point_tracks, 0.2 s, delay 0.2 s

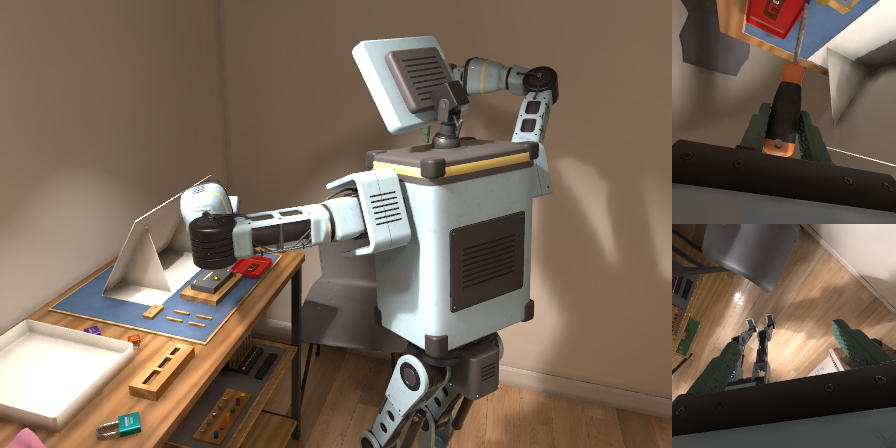R 356 -297 1867, -3 91 40, 85 -19 50, 110. L -325 -29 1611, 1 22 98, -100 -3 2, 33. Base. Camera 1728, 3 -91 -40
0: (442.9, 101.0, 1.819)
1: (424.4, 138.3, 1.835)
2: (453.0, 134.2, 1.900)
10: (215.7, 202.8, 1.494)
11: (216.1, 212.8, 1.611)
12: (233.8, 213.4, 1.610)
base: (0.000, 0.000, 0.000)

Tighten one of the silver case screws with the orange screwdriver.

0: (442.8, 101.1, 1.819)
1: (424.3, 138.4, 1.835)
2: (452.9, 134.3, 1.900)
10: (215.3, 205.5, 1.492)
11: (221.0, 215.5, 1.610)
12: (228.0, 215.8, 1.609)
